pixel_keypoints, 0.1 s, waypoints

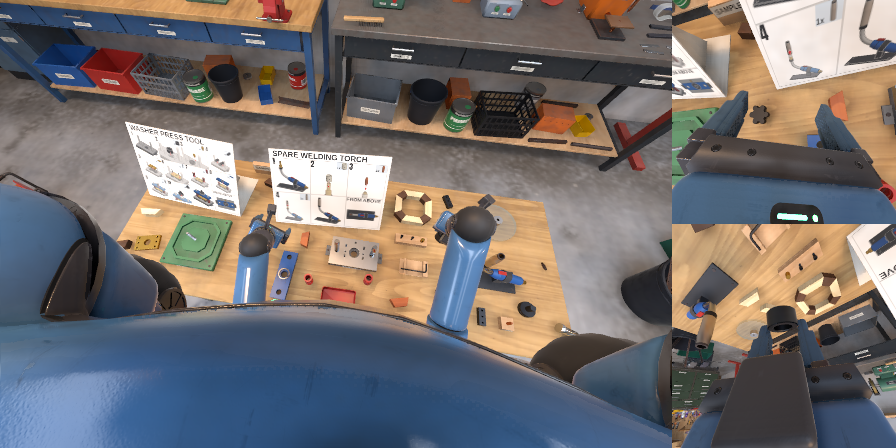R 318 22 716, 20 9 98, -81 -54 22, 38. L -214 5 862, -2 -25 97, 87 47 14, 94. Base. Camera 916, 0 -44 -90

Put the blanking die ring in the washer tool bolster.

R600507530592509535585505521 L429515500452512500423489501 B500500500
